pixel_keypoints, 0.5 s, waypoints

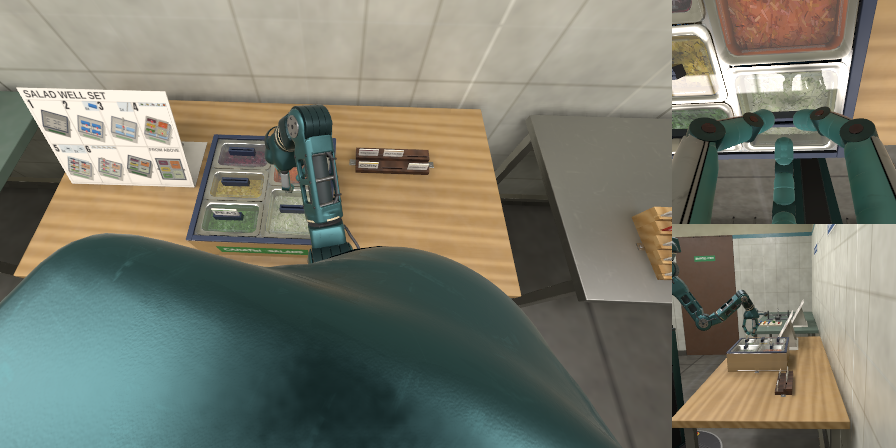R -113 -114 738, -4 43 90, 81 54 -23, 22, tips 0 -19 152, 16 9 152, -17 10 153. Base. Camera 846, 0 -41 -91

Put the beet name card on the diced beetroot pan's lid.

R457383499455425500468437499t500500500i500500500m500500500 B500500500
